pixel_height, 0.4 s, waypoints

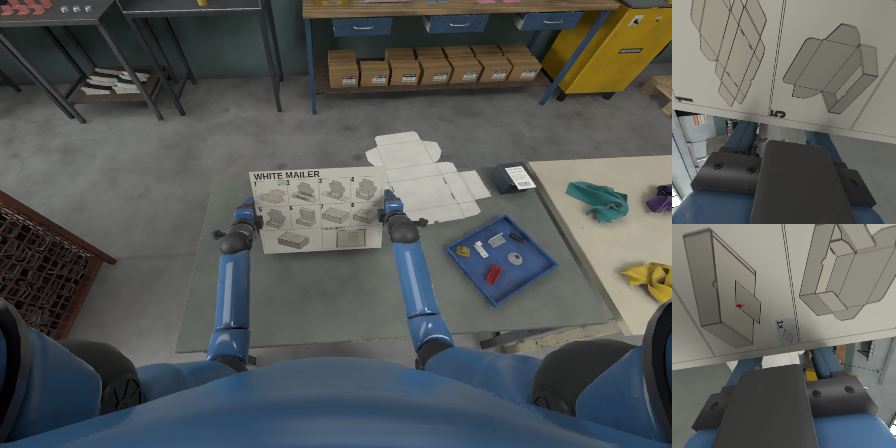R 170 747 551, -6 50 86, -3 -86 50, 66. L -277 745 520, -6 50 86, 3 87 -50, 66. Base. Head 0 58. Camera 915, 0 85 53, 100 0 0

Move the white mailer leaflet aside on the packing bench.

R382202169500500500500 L255209170500500500500 B516507510
